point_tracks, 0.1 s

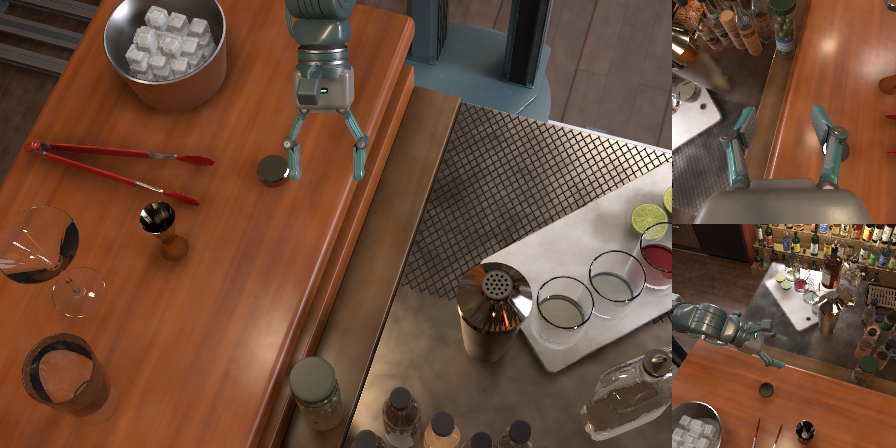R -12 -69 1249, 3 95 30, -99 -1 14, 70. Base. Camera 1296, -8 -43 -90
0: (322.6, 77.7, 1.213)
1: (360.1, 170.3, 1.243)
2: (291.8, 169.8, 1.256)
base: (0.000, 0.000, 0.000)

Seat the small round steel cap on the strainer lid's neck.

0: (289.0, 65.9, 1.231)
1: (322.7, 156.4, 1.277)
2: (254.7, 150.0, 1.291)
